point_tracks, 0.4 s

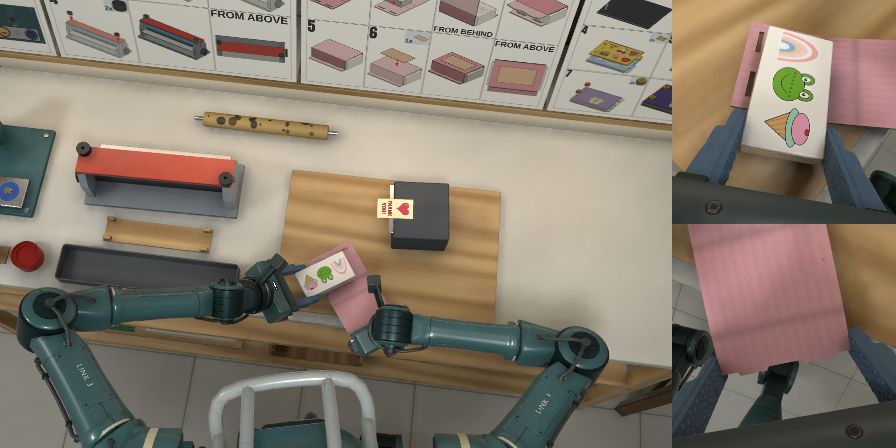R 79 210 1469, -7 20 98, 88 -45 16, 95. L -58 119 1512, 66 -8 75, 44 84 -30, 58. Base. Camera 1496, 0 -34 -94
0: (384.8, 329.1, 1.352)
1: (349.9, 347.2, 1.460)
2: (402.4, 319.0, 1.478)
10: (261.4, 291.9, 1.422)
11: (314.3, 300.4, 1.500)
12: (297.3, 266.3, 1.524)
base: (0.000, 0.000, 0.000)

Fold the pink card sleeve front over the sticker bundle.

0: (377.9, 306.1, 1.305)
1: (343.4, 325.6, 1.414)
2: (395.4, 298.3, 1.431)
10: (261.5, 291.9, 1.423)
11: (313.4, 298.9, 1.502)
12: (298.1, 268.3, 1.524)
